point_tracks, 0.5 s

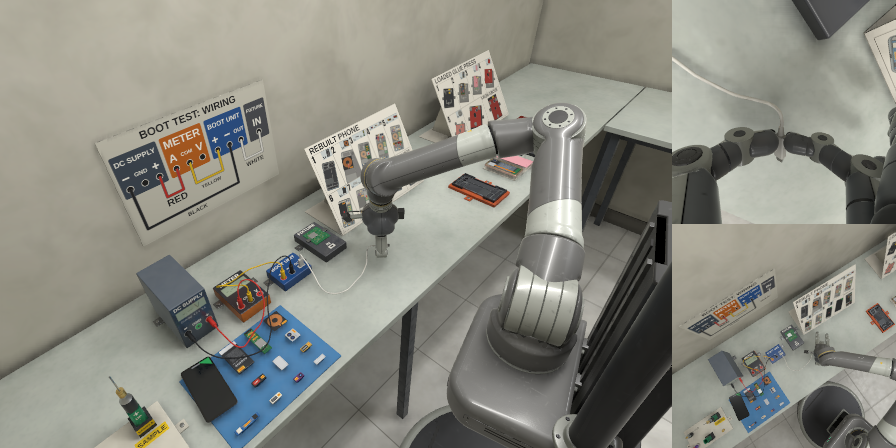R 128 61 1257, 6 63 77, -1 -77 64, 4, tips 0 -18 158, 30 112 167, 0 10 159, -30 112 167. Base. Camera 1721, -6 -77 -63
0: (379.1, 217.4, 1.164)
1: (378.5, 246.8, 1.249)
2: (377.8, 240.3, 1.265)
3: (0.000, -0.018, 0.158)
4: (0.030, 0.112, 0.167)
5: (0.000, 0.010, 0.159)
6: (-0.030, 0.112, 0.167)
base: (0.000, 0.000, 0.000)

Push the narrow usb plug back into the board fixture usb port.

0: (395.0, 200.8, 1.163)
1: (392.9, 232.3, 1.244)
2: (391.0, 227.4, 1.258)
3: (0.000, -0.005, 0.151)
4: (0.030, 0.108, 0.169)
5: (0.000, -0.004, 0.153)
6: (-0.030, 0.107, 0.170)
